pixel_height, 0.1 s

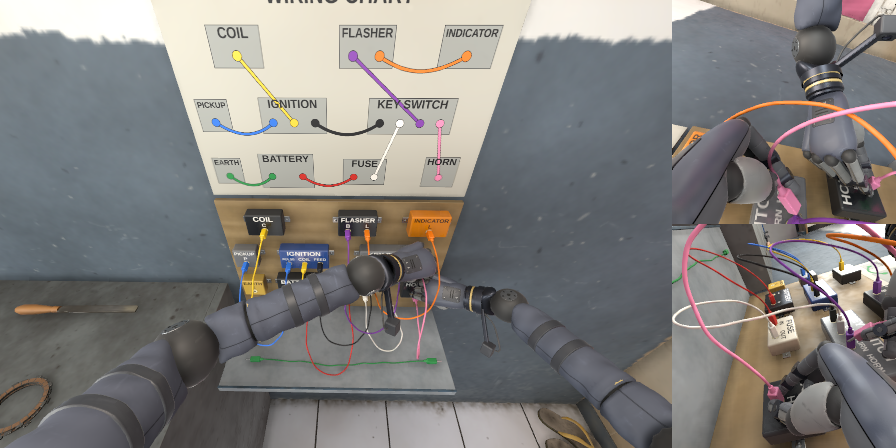R 225 628 476, -29 73 62, -92 -38 2, 0, tips 18 40 124, 17 60 127, 7 45 63, -10 42 56, -22 41 51. L 199 503 457, 23 74 64, -94 34 -6, 0, tips 8 -57 118, 21 -29 116, 6 -48 63, -10 -43 56, -22 -42 51. Base. Head 0 39. Camera 742, 0 62 78, 100 0 0

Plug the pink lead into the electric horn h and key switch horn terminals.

R416292111501502500501t500530485i506465482m500500500r500500500l500500500 L419272242499500500500t510486493i502508495m500503500r500499500l500500500 B500500500
